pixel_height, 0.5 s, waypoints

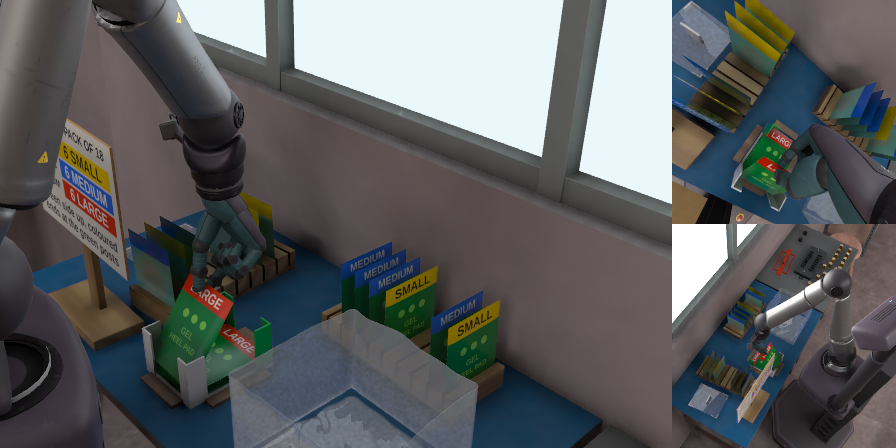R -170 581 904, -41 83 -38, 64 56 52, 0, tips 15 40 123, 16 54 125, 6 45 64, -10 42 58, -22 41 52. Base. Camera 707, 0 48 88, 100 -1 0

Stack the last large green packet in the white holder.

R210291109503497494500t500498500i500502500m500500500r500500500l500500500 B500500500
